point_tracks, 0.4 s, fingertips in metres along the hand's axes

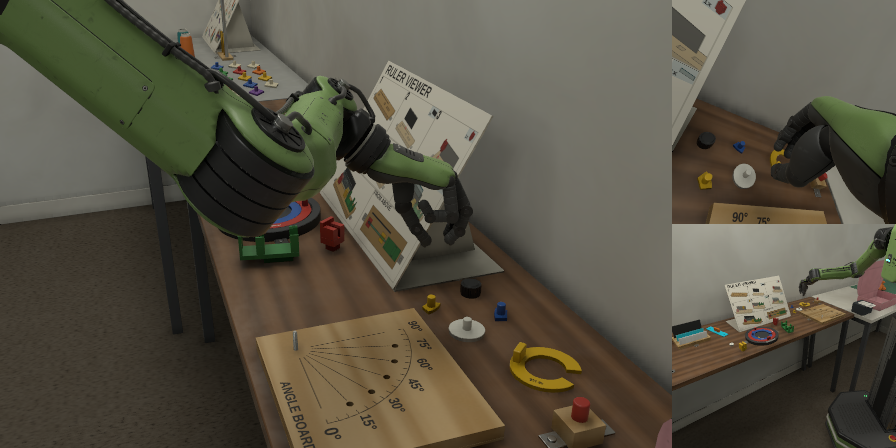R 132 13 911, 25 91 35, 97 -21 -14, 16, tips 15 31 124, 24 62 125, 6 62 126, -10 40 66. Base. Camera 548, -2 -91 -42
0: (416.9, 146.8, 0.869)
1: (422.3, 235.9, 0.914)
2: (449.2, 230.2, 0.908)
3 thumb: (0.015, 0.031, 0.124)
4 index: (0.024, 0.062, 0.125)
5 middle: (0.006, 0.062, 0.126)
6 ring: (-0.010, 0.040, 0.066)
base: (0.000, 0.000, 0.000)

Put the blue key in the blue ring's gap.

0: (437.1, 156.0, 0.884)
1: (435.4, 244.1, 0.929)
2: (469.5, 237.8, 0.923)
3 thumb: (0.015, 0.026, 0.124)
4 index: (0.024, 0.067, 0.126)
5 middle: (0.006, 0.067, 0.126)
